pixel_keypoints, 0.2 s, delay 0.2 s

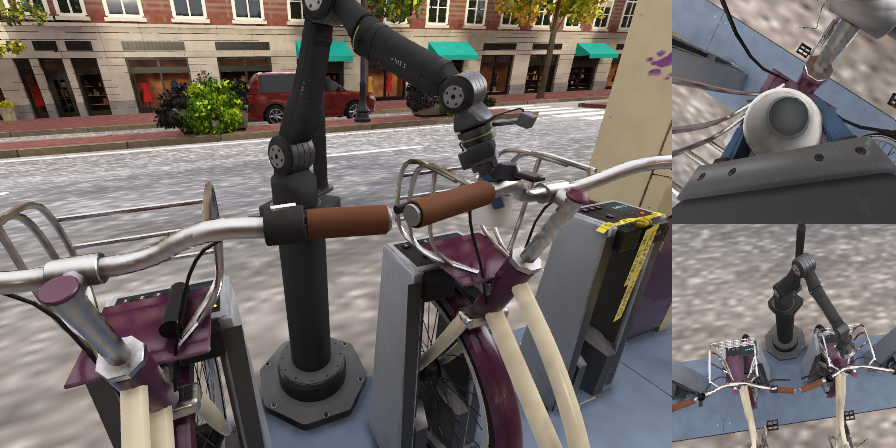R 340 -60 673, 41 89 20, -42 38 -82, 79. Camera 431, -3 -91 -40

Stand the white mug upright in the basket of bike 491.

R635436548653499539652524556
